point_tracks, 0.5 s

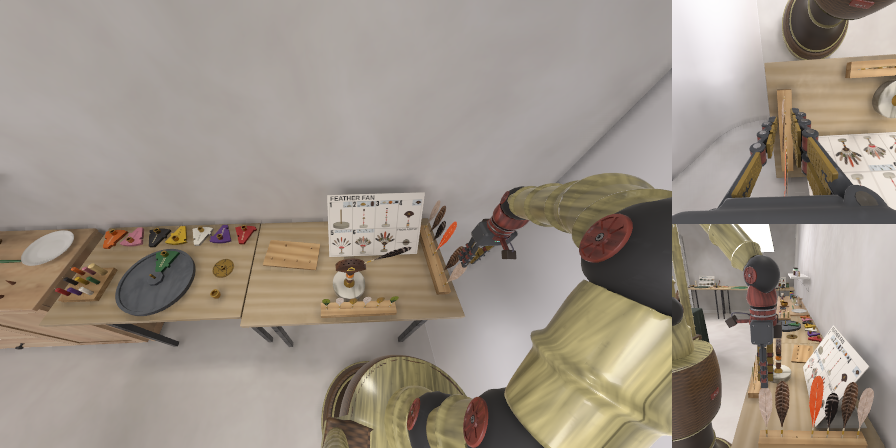R 455 120 765, 0 62 79, -100 2 -1, 22. Base. Camera 939, 0 -62 -79
0: (486.9, 238.4, 0.671)
1: (474.3, 258.0, 0.766)
2: (462.1, 258.3, 0.765)
base: (0.000, 0.000, 0.000)

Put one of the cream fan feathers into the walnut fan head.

0: (478.0, 247.2, 0.712)
1: (467.1, 264.8, 0.806)
2: (455.5, 265.1, 0.806)
